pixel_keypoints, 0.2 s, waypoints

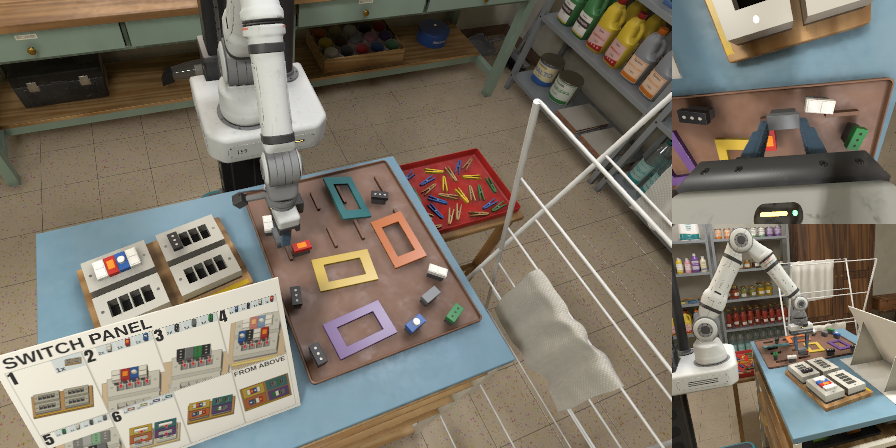R -125 19 1032, -9 58 81, -37 -78 51, 44. Base. Camera 1779, 10 -58 -81

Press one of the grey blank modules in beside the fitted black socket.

R433444460439510466431482462 B500500500
